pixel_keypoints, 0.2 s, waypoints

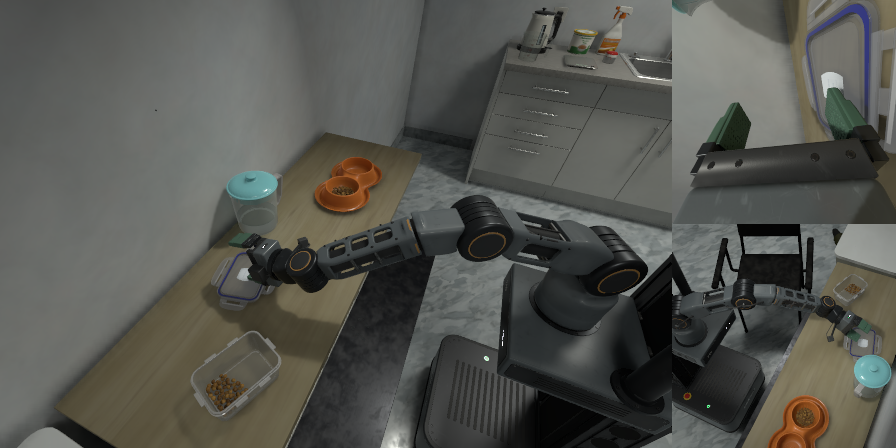R -210 79 801, -82 -8 57, 27 81 51, 94. Camera 675, 3 -74 -67

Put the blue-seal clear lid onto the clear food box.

R448565512402525511420579510
